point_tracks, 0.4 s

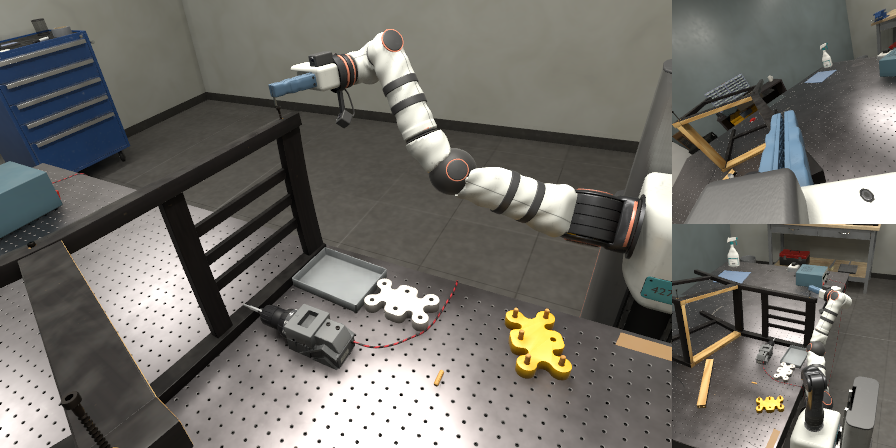R -106 -245 810, -86 36 -37, -49 -32 81, 3. Camera 627, -10 -82 -56
0: (333.4, 72.9, 0.855)
1: (279.4, 89.0, 0.801)
2: (274.6, 88.1, 0.819)

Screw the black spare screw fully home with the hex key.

0: (329.6, 79.7, 0.881)
1: (281.5, 89.9, 0.809)
2: (275.7, 89.6, 0.824)
